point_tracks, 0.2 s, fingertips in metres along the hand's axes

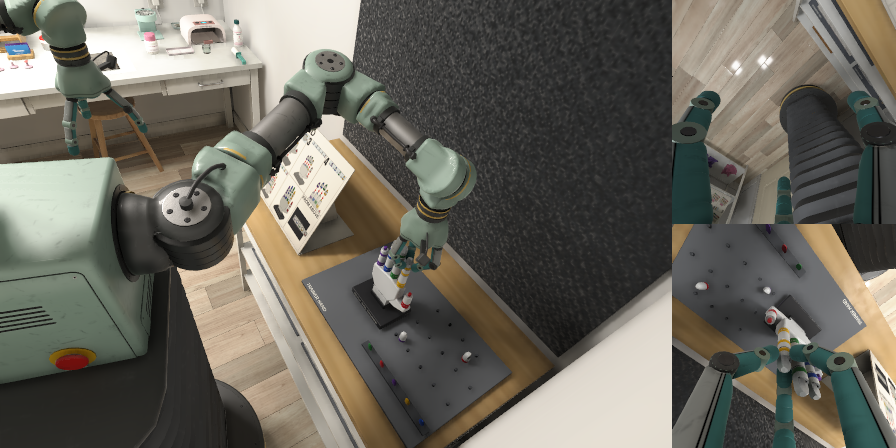R 158 82 782, -12 69 71, -73 -55 41, 15, tips 0 -15 145, 13 8 146, -14 8 145. L -517 -209 803, -11 69 71, 96 -12 26, 142, tips 0 82 147, 71 -41 147, -71 -41 147. Base. Camera 820, 11 -69 -71
0: (425.1, 222.5, 0.696)
1: (415.4, 266.2, 0.774)
2: (402.2, 256.6, 0.789)
3 thumb: (0.000, -0.015, 0.145)
4 index: (0.013, 0.008, 0.146)
5 middle: (-0.014, 0.008, 0.145)
10: (79.1, 74.6, 0.717)
11: (140.9, 126.3, 0.824)
12: (58.1, 130.1, 0.782)
13 thumb: (0.000, 0.082, 0.147)
14 index: (0.071, -0.041, 0.147)
15 middle: (-0.071, -0.041, 0.147)
base: (0.000, 0.000, 0.000)

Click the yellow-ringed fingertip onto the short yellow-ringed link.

0: (425.1, 222.2, 0.696)
1: (417.5, 267.3, 0.772)
2: (400.3, 254.9, 0.790)
3 thumb: (0.000, -0.021, 0.146)
4 index: (0.019, 0.011, 0.146)
5 middle: (-0.019, 0.011, 0.146)
